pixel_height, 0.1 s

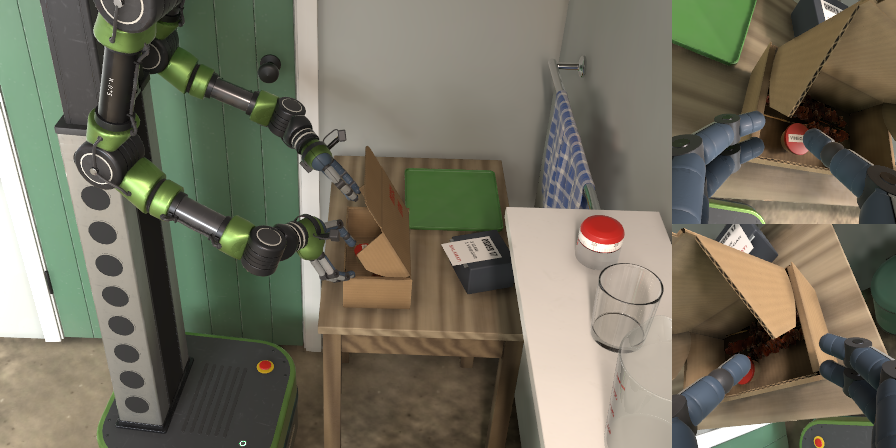R 25 1223 1457, 68 68 27, -15 49 -86, 55, tips 0 -36 145, 12 36 147, -12 36 146. L 38 1224 1687, 67 67 -31, 2 -43 -90, 30, tips 0 24 145, 12 -24 147, -12 -23 146. Base. Camera 1357, 0 61 79, 100 0 0

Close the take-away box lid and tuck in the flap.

R345256143499489513501t500500500i500500499m500500500 L348188139506508511501t500500500i500500500m500500500 B500500500
